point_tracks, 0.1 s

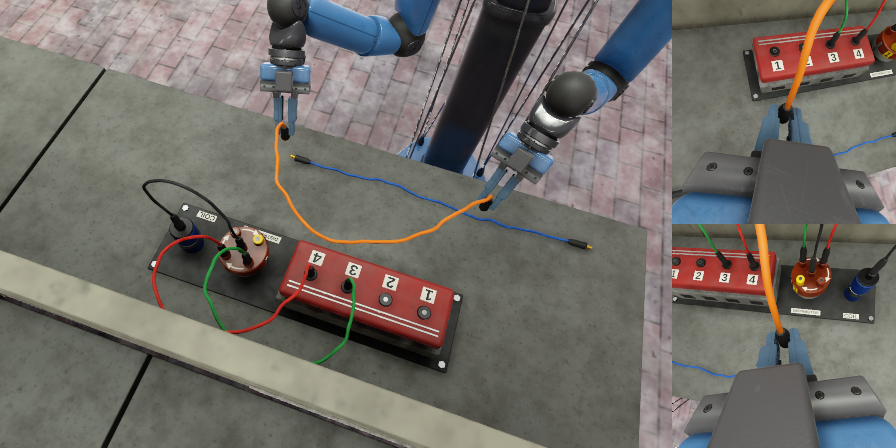R -104 -197 884, -7 90 42, -100 -6 -3, 16. L 295 -47 827, -44 76 47, -77 -59 24, 16. Base. Camera 1007, 3 -41 -91
0: (285.5, 65.1, 0.833)
1: (293.0, 127.5, 0.884)
2: (275.6, 126.3, 0.883)
10: (529.6, 145.4, 0.770)
11: (480.7, 193.0, 0.831)
12: (496.7, 203.8, 0.822)
base: (0.000, 0.000, 0.000)

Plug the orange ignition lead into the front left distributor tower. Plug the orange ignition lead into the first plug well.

0: (275.6, 84.4, 0.824)
1: (279.8, 147.0, 0.868)
2: (269.8, 146.3, 0.868)
10: (516.9, 168.4, 0.761)
11: (471.8, 218.4, 0.814)
12: (481.1, 224.8, 0.809)
